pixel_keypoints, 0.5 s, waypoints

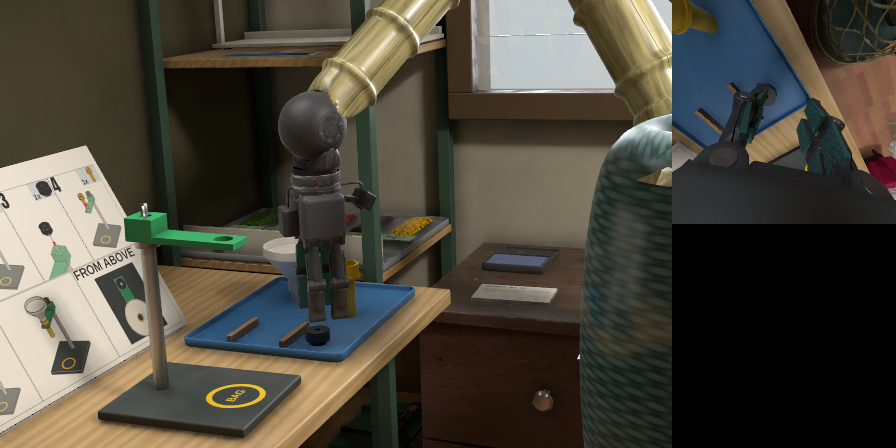R -18 100 1344, 5 97 24, 26 22 -94, 50. Camera 487, -5 -97 -24

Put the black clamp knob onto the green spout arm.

R474470518487589517470612519
